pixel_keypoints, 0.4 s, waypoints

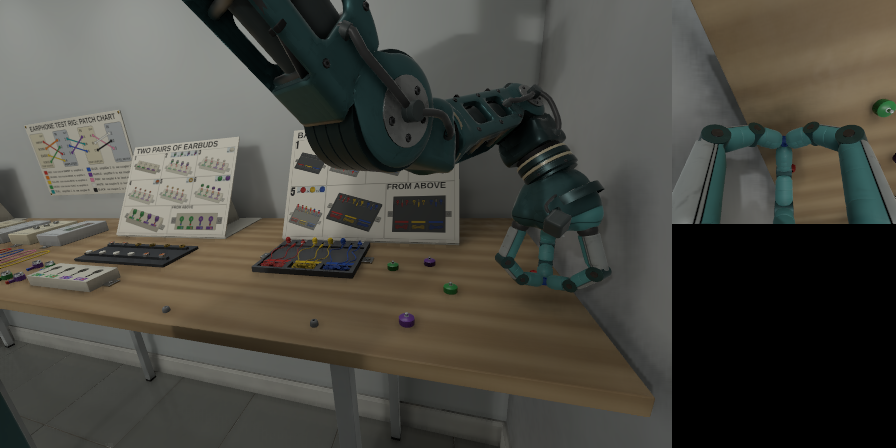R 291 86 420, 10 95 30, -45 -23 86, 7, tips 0 -12 135, 10 6 136, -10 6 135. Base. Camera 255, -10 -95 -30

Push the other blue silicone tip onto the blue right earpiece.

R648433624650549625638544600t500502499i497498498m503498498 B500500500
